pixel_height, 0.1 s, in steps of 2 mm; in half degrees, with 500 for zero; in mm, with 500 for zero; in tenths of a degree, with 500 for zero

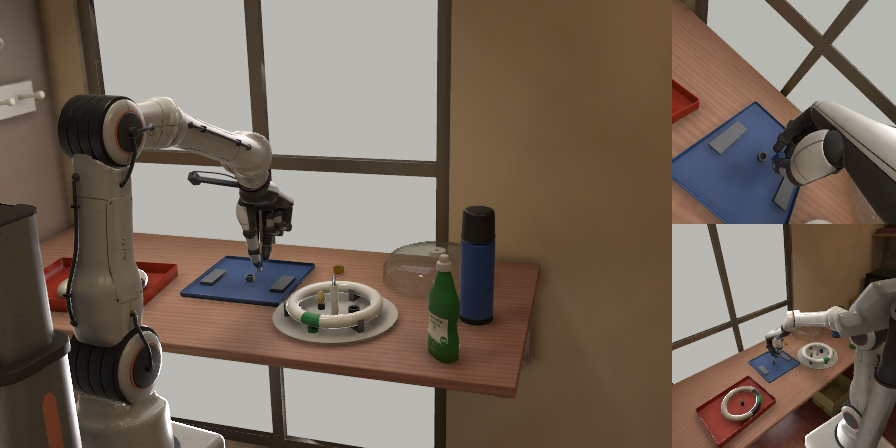R -192 599 1610, -1 100 -1, 14 1 99, 8, tips 21 53 176, 34 82 178, 8 81 178, -14 60 80, -31 59 73. Base. Camera 1433, -1 31 95, 100 3 0

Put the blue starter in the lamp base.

R256239434500500500492t501510497i499496498m500494497r499502499l501500500 B500500500
